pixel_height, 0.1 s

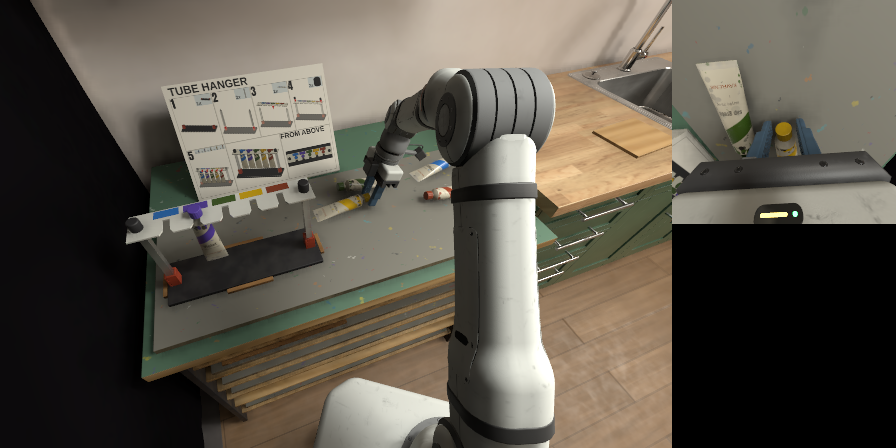R 90 582 605, -27 96 -10, 34 0 -94, 34. Base. Head 14 49. Camera 623, 0 75 66, 100 0 0

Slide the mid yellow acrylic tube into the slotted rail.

R368195041500500500467 B500500500
